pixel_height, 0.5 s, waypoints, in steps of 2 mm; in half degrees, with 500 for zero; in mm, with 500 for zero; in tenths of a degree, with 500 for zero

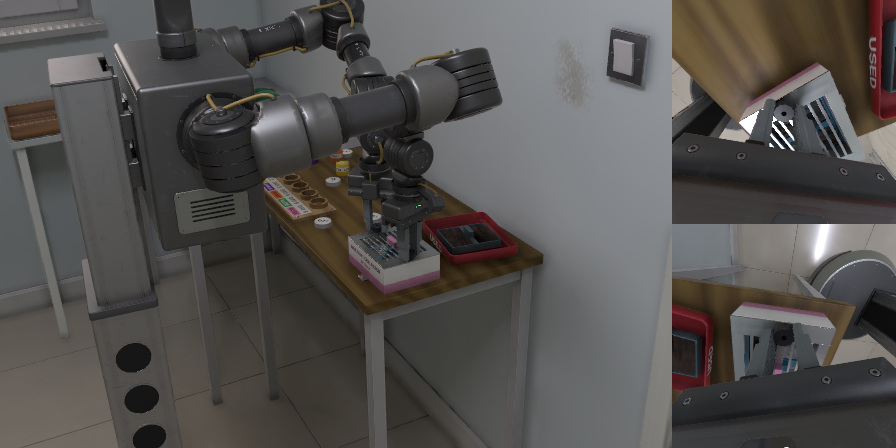R 109 735 1395, 0 100 0, -69 0 -72, 24. L 50 735 1523, 0 100 0, 94 0 -34, 24. Base. Camera 1592, -2 43 90, 100 5 0

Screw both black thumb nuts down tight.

R408250428500628500497 L376224428500629500497 B500500500
